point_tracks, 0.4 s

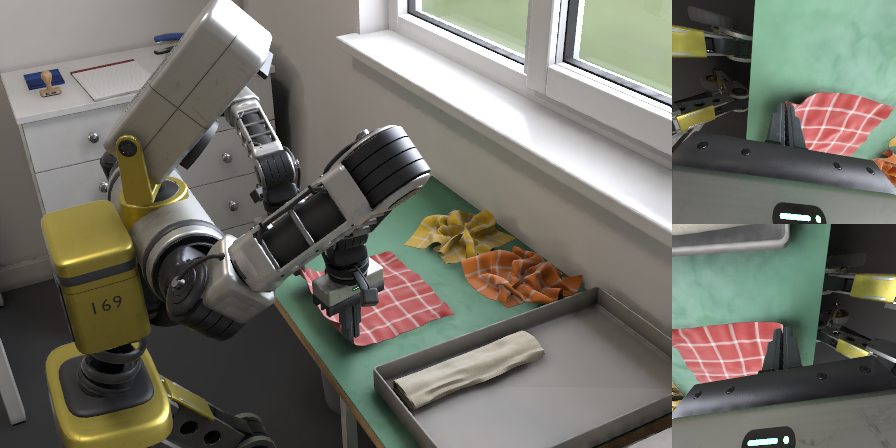R 25 179 1336, 5 83 56, -81 36 -46, 2. L -73 82 1507, 17 85 49, 89 -34 29, 2. Base. Camera 875, -5 -86 -50
0: (346.7, 272.8, 1.270)
1: (355.0, 326.7, 1.341)
2: (344.5, 332.2, 1.331)
10: (284.1, 211.9, 1.448)
11: (301.9, 264.2, 1.510)
12: (291.4, 268.3, 1.504)
base: (0.000, 0.000, 0.000)

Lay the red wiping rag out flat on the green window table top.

0: (343.5, 277.2, 1.271)
1: (352.4, 330.5, 1.343)
2: (341.1, 336.5, 1.332)
10: (281.5, 215.3, 1.450)
11: (299.0, 267.5, 1.512)
12: (289.2, 271.4, 1.506)
